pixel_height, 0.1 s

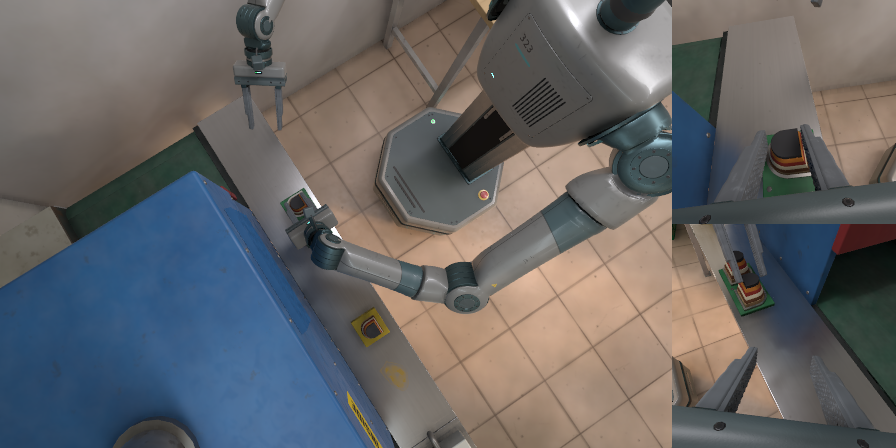R -190 1008 382, -3 73 -69, -100 0 4, 68. L -108 1062 167, -38 73 58, 84 0 54, 43. Base. Camera 1143, 1 100 10, 100 -1 0

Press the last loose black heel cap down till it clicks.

R265123135 L295201089 B500500500
